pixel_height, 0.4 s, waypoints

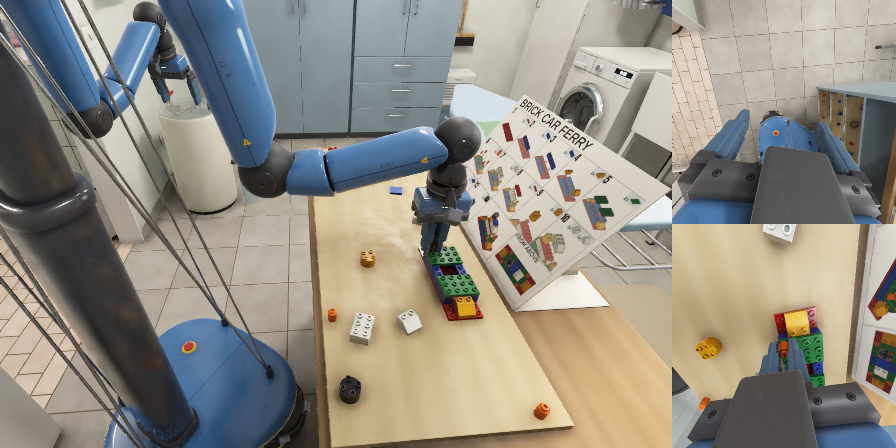R 202 469 548, 0 100 0, 100 0 9, 14. L -461 372 1094, 6 98 20, 98 -2 -18, 94. Base. Camera 531, 1 61 79, 100 -2 0

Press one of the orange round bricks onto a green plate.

R430243062500500500518 L181097160 B500500500
